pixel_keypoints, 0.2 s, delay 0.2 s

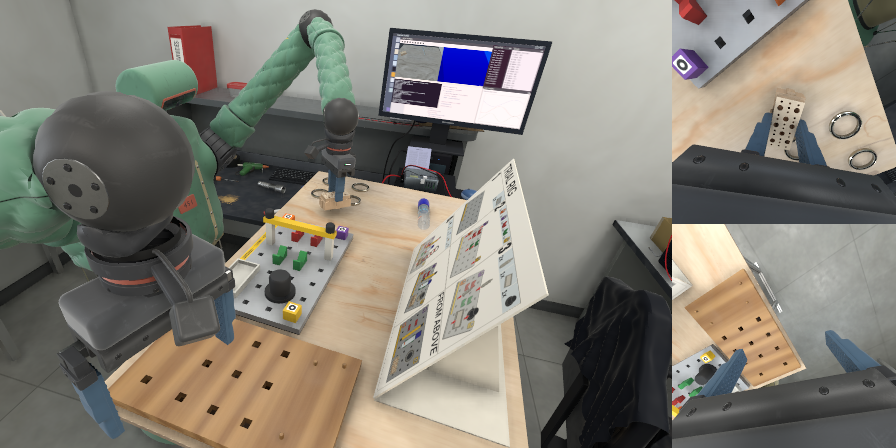R -153 138 342, -7 85 52, -55 40 -73, 110. L -1 -83 986, -6 85 52, -41 -49 77, 33. Base. Camera 1581, 6 -85 -52

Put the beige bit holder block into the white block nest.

R312567500391653500269798500 L498361445494424447497434451 B500500500
